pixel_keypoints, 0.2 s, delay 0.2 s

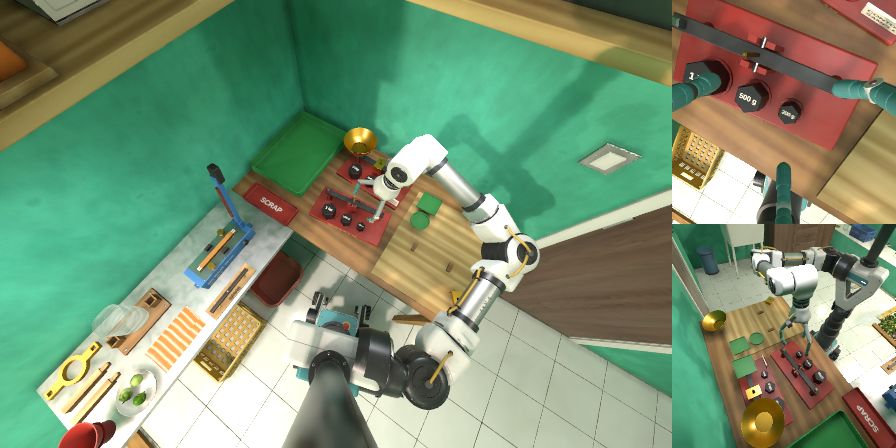R 129 -75 840, -17 24 95, 79 61 -1, 108, tips 0 -70 200, 48 27 199, -48 28 200. Camera 936, 0 -38 -92

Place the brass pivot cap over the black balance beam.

R572492483549487496569524477t500507500i500500500m500500500
